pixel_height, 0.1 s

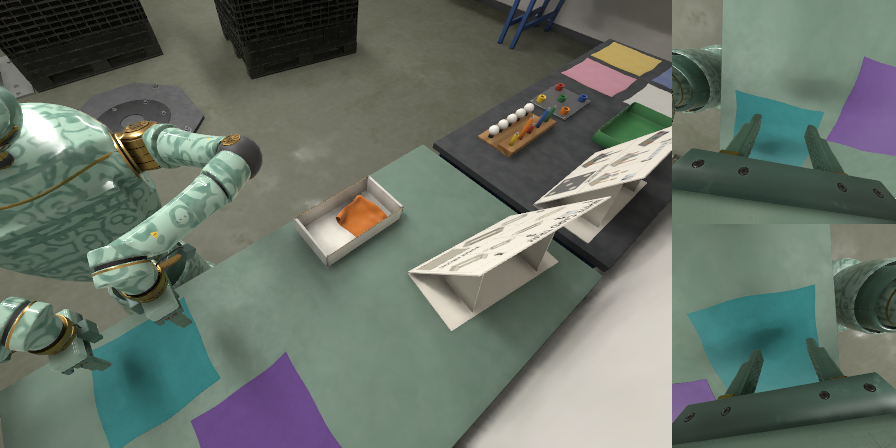R -521 717 150, 0 100 0, -60 0 80, 61. L -334 641 220, 1 100 0, 60 0 -80, 61. Base. Camera 818, 0 82 57, 100 0 0

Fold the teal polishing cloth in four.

R097358093500500500500 L176315157
